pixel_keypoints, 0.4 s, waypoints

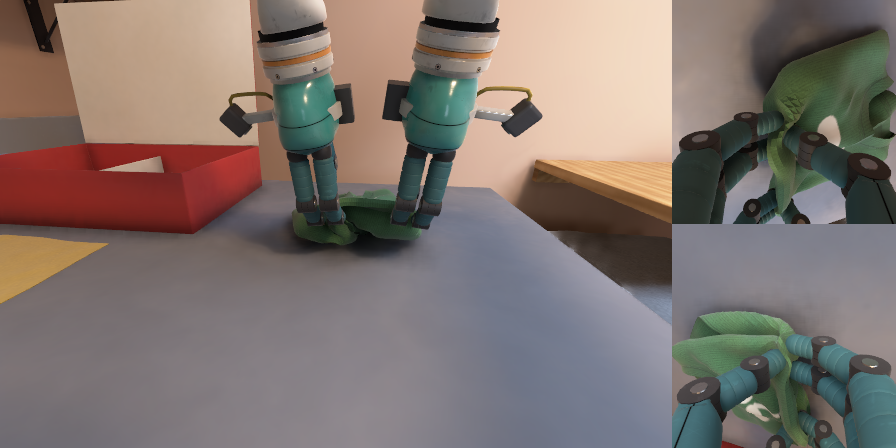R 82 -16 337, -6 76 65, -17 64 -75, 0, tips 0 -7 142, 12 9 145, -12 9 145. L -8 -17 347, 16 77 62, 10 -64 76, 0, tips 0 6 142, 12 -8 145, -12 -9 145. Base. Head 8 22. Camera 966, 0 -93 -37

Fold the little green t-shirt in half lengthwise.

R603263500572427505574441506t500514492i500487494m500486494 L470274508493428513491442514t500485492i500512495m500514494 B500500500 E502499
